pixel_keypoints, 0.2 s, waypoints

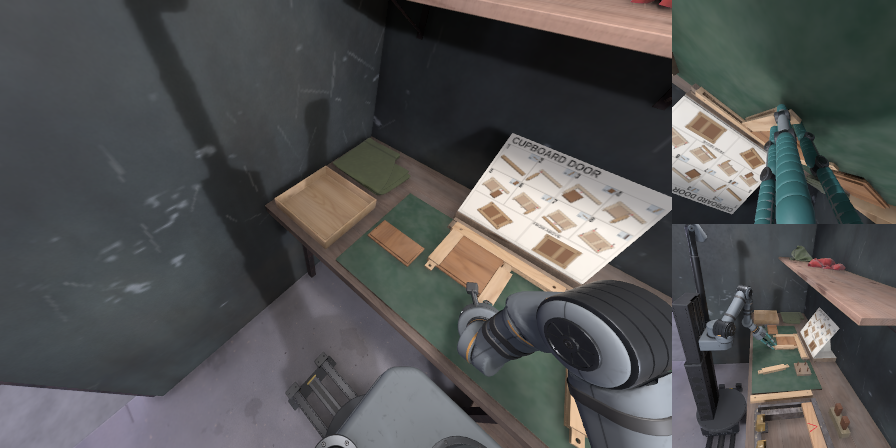R 422 249 727, 49 6 87, -51 83 23, 31. Base. Camera 1589, 0 -60 -80

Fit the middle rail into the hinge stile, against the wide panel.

R645641504647616505639631502
